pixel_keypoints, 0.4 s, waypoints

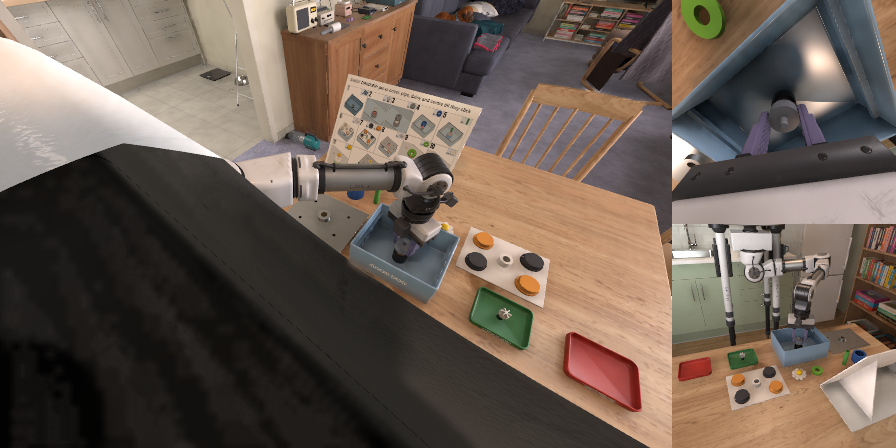R 172 53 632, 0 63 78, 56 64 -52, 38. Base. Camera 589, 0 -63 -78

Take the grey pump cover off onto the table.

R580474480561513479575533487 B500500500
